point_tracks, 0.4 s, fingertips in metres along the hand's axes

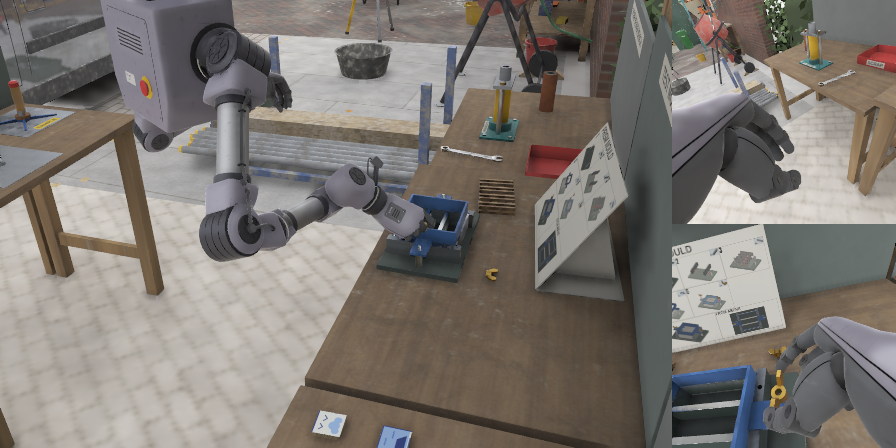R 192 0 1492, 39 31 87, 80 36 -48, 27, tips 14 16 124, 23 72 126, 5 45 65, -12 42 57, -28 40 52. L -164 -369 2011, 37 88 31, -55 48 -69, 20, tips 16 -30 124, 22 -65 125, 5 -64 126, -12 -65 122, -32 -65 109. Base. Camera 890, -3 -87 -50
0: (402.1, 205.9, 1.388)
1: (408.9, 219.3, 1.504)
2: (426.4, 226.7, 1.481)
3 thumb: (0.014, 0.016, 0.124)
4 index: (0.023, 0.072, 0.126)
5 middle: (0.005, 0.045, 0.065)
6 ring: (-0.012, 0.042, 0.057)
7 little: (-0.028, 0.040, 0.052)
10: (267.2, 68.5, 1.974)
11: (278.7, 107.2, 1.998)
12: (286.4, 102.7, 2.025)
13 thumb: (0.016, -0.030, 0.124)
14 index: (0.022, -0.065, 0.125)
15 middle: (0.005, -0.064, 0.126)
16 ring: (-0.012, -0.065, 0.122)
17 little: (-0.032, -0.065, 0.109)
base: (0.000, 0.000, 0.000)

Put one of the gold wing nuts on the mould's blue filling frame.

0: (402.2, 205.5, 1.390)
1: (411.9, 220.1, 1.502)
2: (423.5, 224.9, 1.487)
3 thumb: (0.015, 0.026, 0.122)
4 index: (0.022, 0.063, 0.123)
5 middle: (0.005, 0.045, 0.064)
6 ring: (-0.012, 0.043, 0.056)
10: (267.4, 68.0, 1.975)
11: (278.9, 106.7, 1.999)
12: (286.6, 102.2, 2.026)
13 thumb: (0.015, -0.029, 0.125)
15 middle: (0.005, -0.065, 0.126)
16 ring: (-0.013, -0.065, 0.122)
base: (0.002, 0.001, -0.001)
